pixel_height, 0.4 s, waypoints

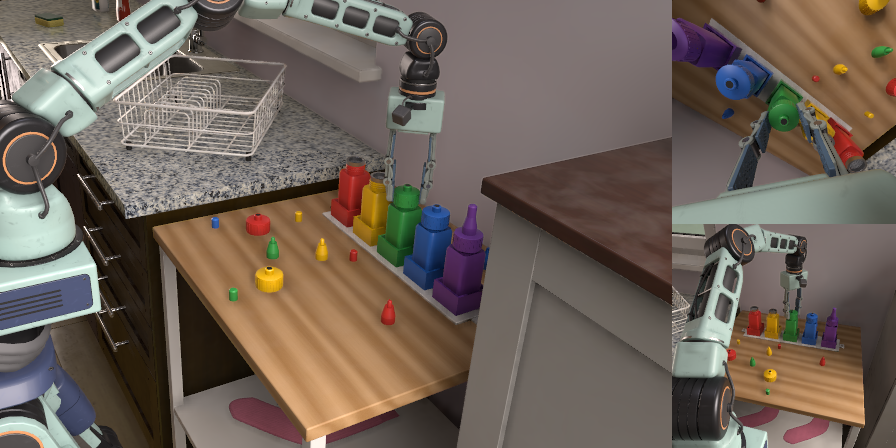R 157 554 1226, 0 100 0, -99 0 13, 46. Base. Camera 700, 2 46 89, 100 -5 0

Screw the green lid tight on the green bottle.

R407189146500501500510 B500500500
